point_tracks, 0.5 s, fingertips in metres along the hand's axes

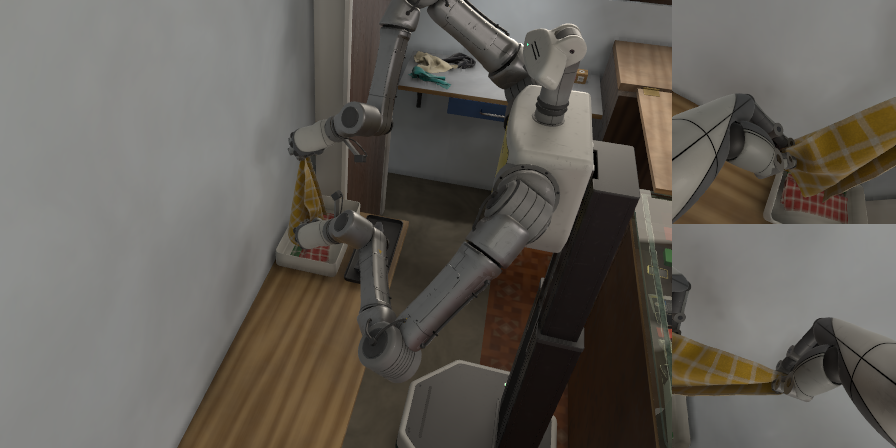R -87 -184 1584, -21 13 97, -96 18 -23, 0, tips 17 43 135, 24 54 136, 8 53 136, -12 52 132. L -72 5 1657, -2 -15 99, 93 -35 -3, 0, tips 17 -42 135, 29 -51 135, 8 -52 136, -11 -51 132. Base. Camera 1371, 1 -75 -66
0: (309.5, 141.4, 1.468)
1: (305.6, 152.7, 1.587)
2: (298.2, 153.9, 1.582)
3 thumb: (0.017, 0.043, 0.135)
4 index: (0.024, 0.054, 0.136)
5 middle: (0.008, 0.053, 0.136)
6 ring: (-0.012, 0.052, 0.132)
10: (307.7, 231.8, 1.538)
11: (312.2, 223.5, 1.656)
12: (305.4, 226.0, 1.657)
13 thumb: (0.017, -0.042, 0.135)
14 index: (0.029, -0.051, 0.135)
15 middle: (0.008, -0.052, 0.136)
16 ring: (-0.011, -0.051, 0.132)
base: (0.000, 0.000, 0.000)

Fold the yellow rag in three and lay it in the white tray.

0: (305.4, 126.0, 1.524)
1: (307.2, 150.5, 1.635)
2: (299.9, 151.0, 1.632)
3 thumb: (0.020, 0.071, 0.123)
4 index: (0.021, 0.036, 0.128)
5 middle: (0.006, 0.043, 0.131)
10: (302.2, 217.8, 1.512)
11: (313.3, 223.7, 1.629)
12: (306.2, 225.5, 1.631)
13 thumb: (0.021, -0.071, 0.122)
14 index: (0.021, -0.038, 0.129)
15 middle: (0.006, -0.044, 0.131)
16 ring: (-0.011, -0.052, 0.131)
